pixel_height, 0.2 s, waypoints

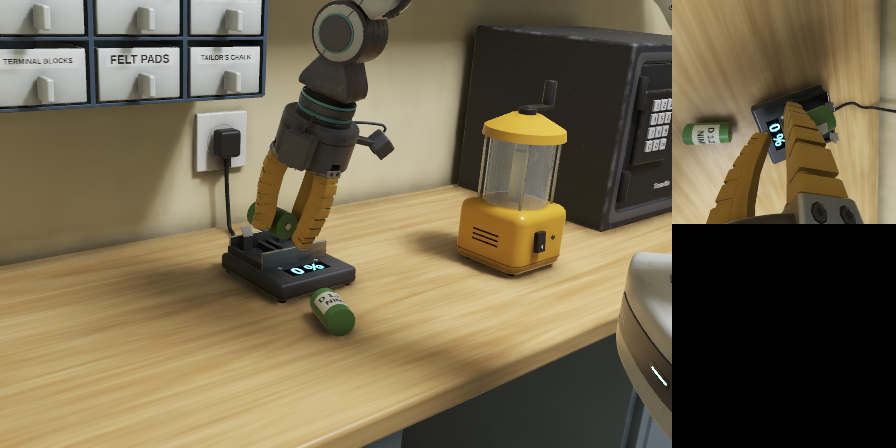R -40 293 863, -24 96 13, -62 -26 74, 36. Camera 371, 2 31 95, 100 -6 0

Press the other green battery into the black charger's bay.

R276232068499501497467
